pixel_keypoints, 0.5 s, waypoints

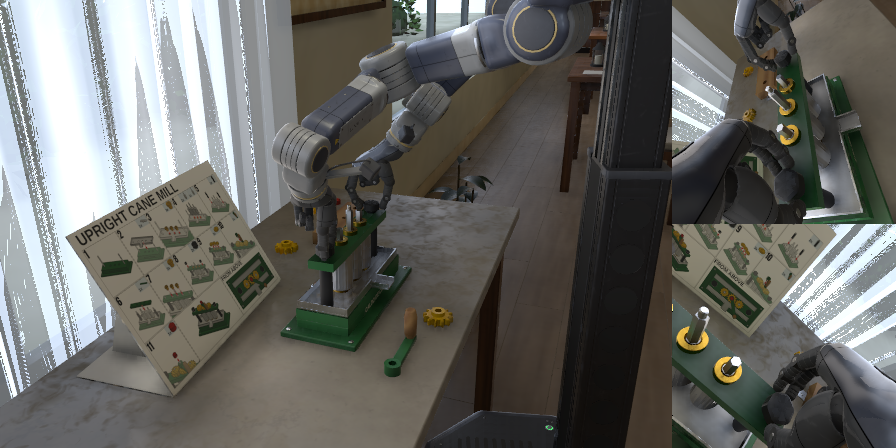R 74 -44 1302, 3 93 37, -97 -6 25, 32, tips 14 23 124, 24 70 125, 6 70 125, -9 40 62, -21 40 56. L -19 40 1103, 4 93 37, -9 38 -92, 33, tips 16 -22 125, 23 -70 125, 5 -70 125, -10 -40 62, -21 -39 56. Base. Camera 622, -3 -93 -37

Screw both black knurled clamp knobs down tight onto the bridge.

R533384499546464512521470488t501499500i500499500m500500500r500500502l500499503 L485436501497540503479524498t499498500i500501500m500500500r500500503l500500503 B500500500
